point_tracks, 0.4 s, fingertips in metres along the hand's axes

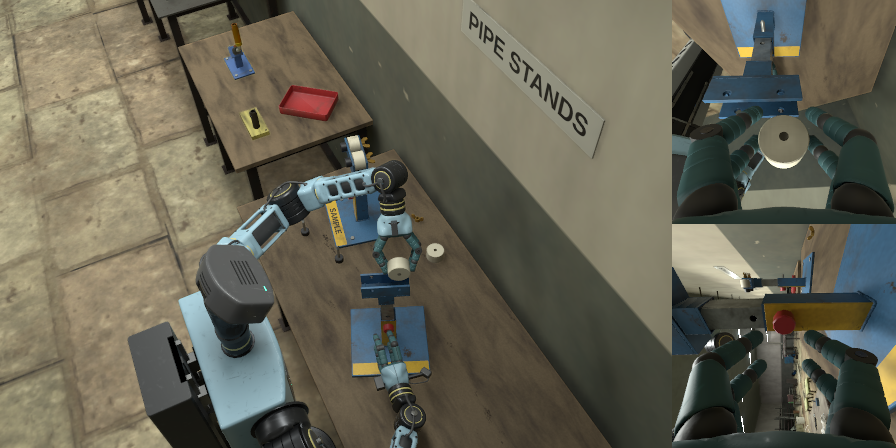R 125 311 1667, -24 -73 64, 8 64 77, 41, tips 18 -29 131, 19 28 131, -19 29 131, -19 -28 131. L 152 98 1544, 12 94 30, 99 -10 -11, 44, tips 18 30 131, 19 -30 131, -19 -32 131, -19 32 131. Base. Camera 2375, -8 -63 -77
0: (396.2, 382.7, 1.591)
1: (382.4, 335.9, 1.644)
2: (382.9, 347.4, 1.690)
3 thumb: (0.018, -0.029, 0.131)
4 index: (0.019, 0.028, 0.131)
5 middle: (-0.019, 0.029, 0.131)
6 ring: (-0.019, -0.028, 0.131)
10: (392.8, 216.6, 1.507)
11: (410.7, 262.3, 1.540)
12: (384.5, 264.7, 1.547)
13 thumb: (0.018, 0.030, 0.131)
14 index: (0.019, -0.030, 0.131)
15 middle: (-0.019, -0.032, 0.131)
16 ring: (-0.019, 0.032, 0.131)
base: (0.000, 0.000, 0.000)

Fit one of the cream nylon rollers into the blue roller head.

0: (396.3, 382.7, 1.591)
1: (382.4, 335.9, 1.644)
2: (383.0, 347.4, 1.690)
3 thumb: (0.019, -0.029, 0.131)
10: (392.8, 218.5, 1.514)
11: (410.5, 264.2, 1.546)
12: (384.2, 266.4, 1.553)
15 middle: (-0.019, -0.011, 0.126)
16 ring: (-0.019, 0.012, 0.126)
